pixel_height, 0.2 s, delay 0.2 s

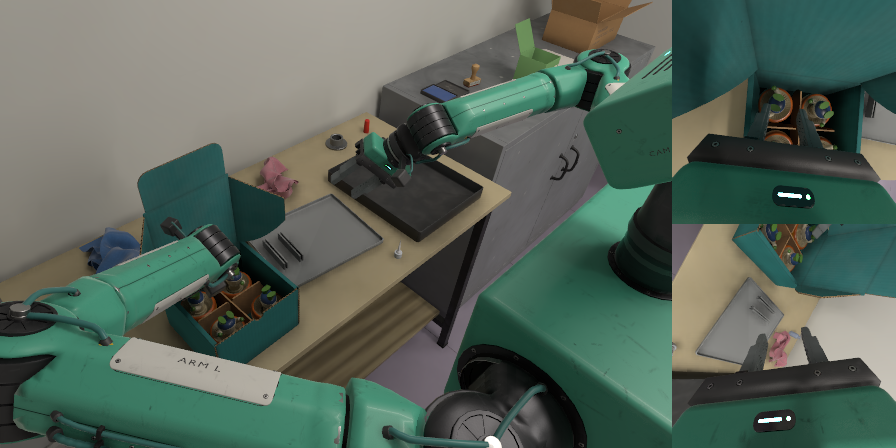R 50 622 798, -68 72 11, -73 -67 -12, 50. L -232 757 640, -28 86 42, 76 -7 65, 39. Base. Camera 906, 3 68 74, 100 -4 0

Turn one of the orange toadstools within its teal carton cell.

R341181288479527499496 L193291131500506500500 B500500500
